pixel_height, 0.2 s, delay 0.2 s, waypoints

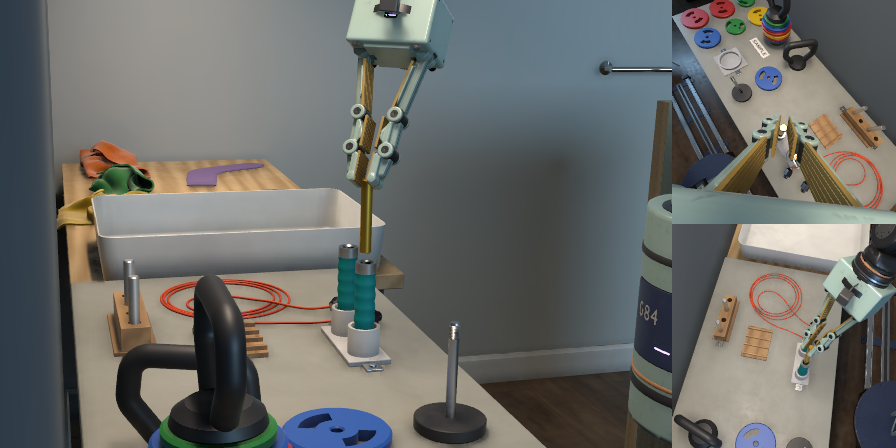R 47 231 1304, -21 88 -43, -90 0 44, 14. Camera 494, 1 23 97, 100 -2 0

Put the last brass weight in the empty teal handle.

R366200220500501501486
